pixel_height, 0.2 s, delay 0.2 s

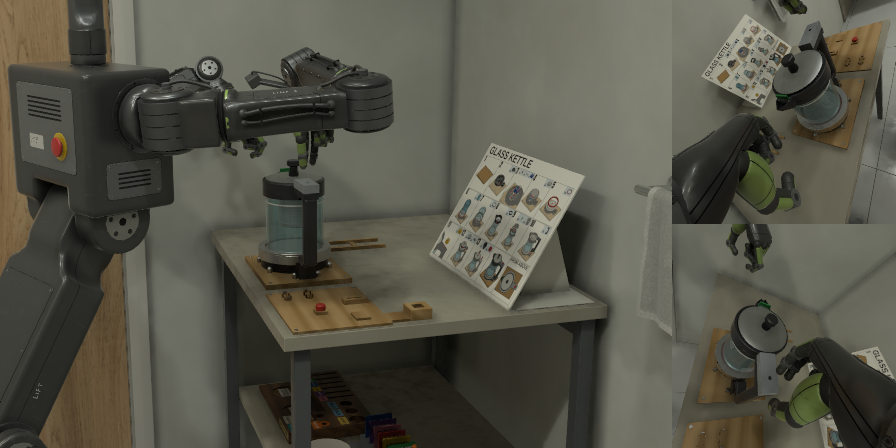R -61 352 1967, -1 100 0, 20 0 98, 32, tips 15 23 124, 24 71 125, 6 71 126, -10 40 66, -21 39 59. L -217 403 2264, -2 100 0, -91 -2 42, 20, tips 17 -23 106, 17 -72 107, 6 -44 74, -10 -40 66, -21 -39 60. Base. Camera 623, 0 24 97, 100 0 0

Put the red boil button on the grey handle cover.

R312184231500467500501t500500499i500500500m500500500r500500499l500500500 L243158220500500500501t500500500i500500501m500500500r500500500l500500500 B500500500
